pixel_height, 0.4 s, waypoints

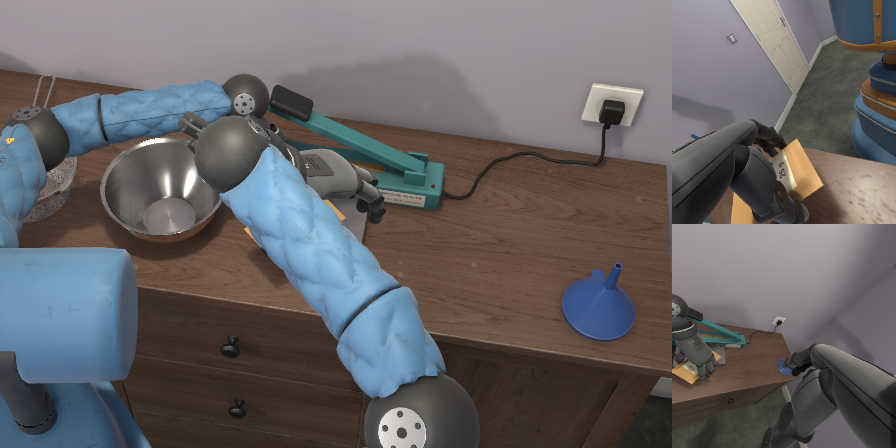R 2 873 655, 0 100 0, 81 0 58, 96, tips 17 -13 122, 29 106 124, 6 107 125, -18 107 121. L -50 1210 881, -1 100 -3, -64 2 77, 75, tips 17 -1 124, 28 -92 125, 6 -93 124, -17 -93 121. Camera 1303, 2 80 60, 100 -3 0

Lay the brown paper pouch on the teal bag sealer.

R314218429 L292226093500466500501t500500500i500501500m500499500r500501500
